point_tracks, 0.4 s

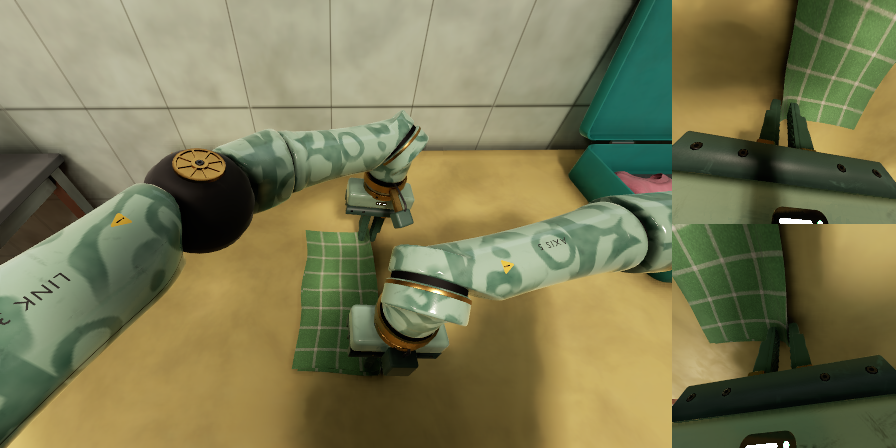R 59 195 432, -13 66 74, 99 7 11, 14. L 62 20 593, -13 67 73, -99 -8 -10, 11. Base. Head 0 48. Camera 1254, 0 -67 -74
0: (399.5, 322.9, 0.344)
1: (363.9, 357.2, 0.431)
2: (386.8, 357.7, 0.434)
10: (380.6, 187.2, 0.505)
11: (358.6, 232.2, 0.592)
12: (373.8, 233.4, 0.595)
base: (0.000, 0.000, 0.000)
head: (0.001, 0.838)

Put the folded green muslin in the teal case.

0: (405.6, 320.5, 0.342)
1: (362.9, 355.6, 0.427)
2: (400.9, 356.2, 0.433)
10: (385.2, 185.3, 0.502)
11: (357.5, 230.4, 0.589)
12: (385.3, 232.2, 0.593)
